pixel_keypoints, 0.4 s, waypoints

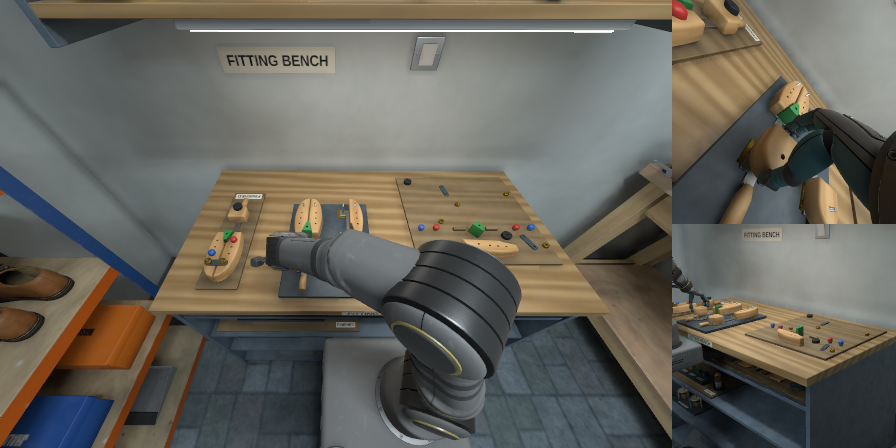R -96 90 654, 5 64 76, 8 -76 64, 56, tips 13 5 105, 18 73 105, 3 74 106. Base. Head 0 49. Camera 622, 0 -65 -76

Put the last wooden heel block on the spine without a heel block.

R459510516464563521468535506t501517499i500490500m500493499 E498499
